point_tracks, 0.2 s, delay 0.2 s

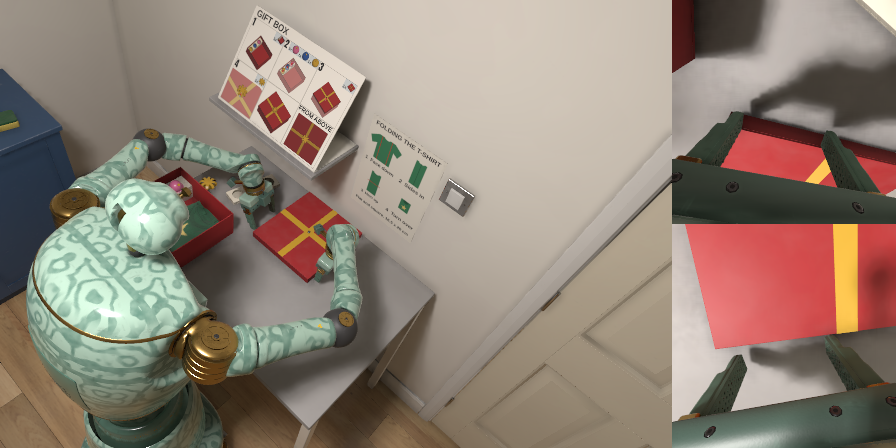R -29 140 1551, -23 48 85, 58 -63 52, 86. L -246 -23 1637, 9 71 70, 58 -61 54, 86. Base. Camera 2097, 16 -62 -77
0: (334.5, 250.6, 1.449)
1: (315.9, 278.6, 1.523)
2: (335.6, 256.0, 1.578)
10: (254.3, 188.8, 1.553)
11: (271.8, 206.7, 1.665)
12: (250.9, 225.6, 1.608)
base: (0.000, 0.000, 0.000)

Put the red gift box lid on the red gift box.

0: (337.2, 249.4, 1.444)
1: (323.4, 275.3, 1.530)
2: (335.3, 250.0, 1.572)
10: (254.1, 187.0, 1.552)
11: (271.7, 203.0, 1.665)
12: (258.1, 223.2, 1.611)
